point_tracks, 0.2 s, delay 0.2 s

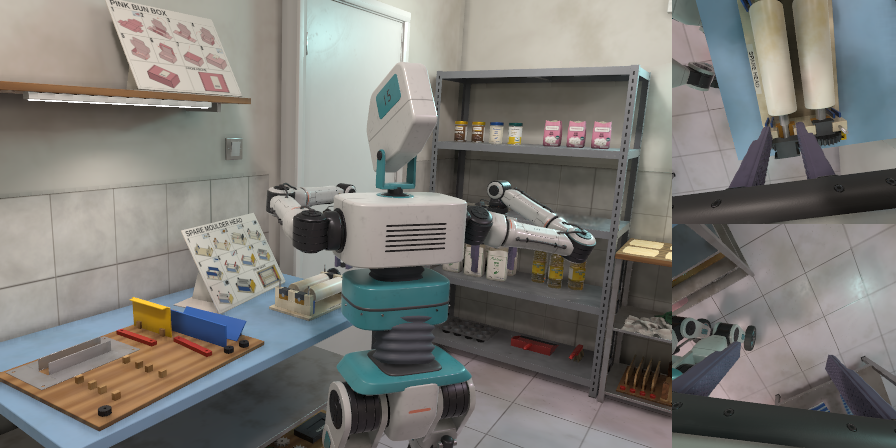R 520 143 1792, -3 98 19, 95 -3 32, 128. L 25 144 1930, -3 98 19, -80 -14 59, 37. Base. Camera 635, 3 -98 -19
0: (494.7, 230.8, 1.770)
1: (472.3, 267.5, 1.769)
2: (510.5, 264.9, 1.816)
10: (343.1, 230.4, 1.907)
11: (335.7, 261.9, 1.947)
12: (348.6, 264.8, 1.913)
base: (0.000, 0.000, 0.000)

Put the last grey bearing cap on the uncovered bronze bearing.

10: (342.5, 236.9, 1.911)
11: (339.2, 269.1, 1.940)
12: (343.8, 270.2, 1.928)
